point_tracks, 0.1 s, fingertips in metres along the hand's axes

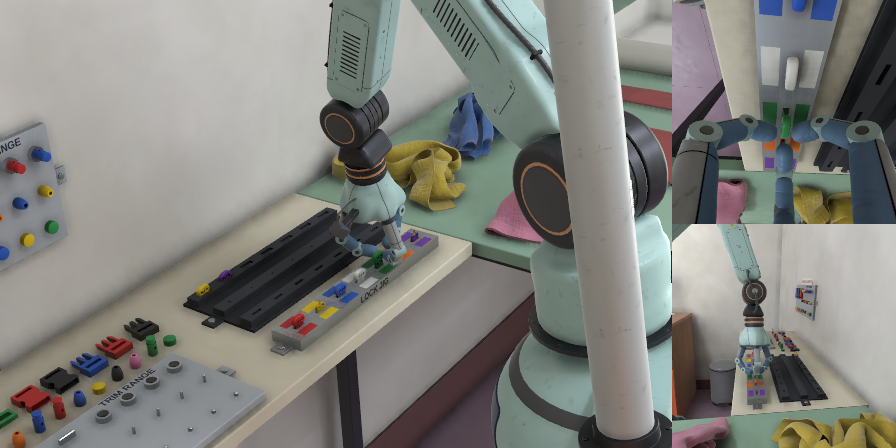R 72 44 1686, 19 78 60, -47 -47 75, 16, tips 0 -16 133, 14 9 133, -13 8 133. Base. Camera 855, -7 -88 -46
0: (369.4, 189.2, 1.614)
1: (388.8, 258.4, 1.673)
2: (376.8, 246.6, 1.700)
3 thumb: (0.000, -0.016, 0.133)
4 index: (0.014, 0.009, 0.133)
5 middle: (-0.013, 0.008, 0.133)
base: (0.000, 0.000, 0.000)

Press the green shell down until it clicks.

0: (369.3, 186.7, 1.612)
1: (388.6, 256.1, 1.671)
2: (376.6, 244.3, 1.698)
4 index: (0.014, 0.008, 0.133)
5 middle: (-0.014, 0.008, 0.133)
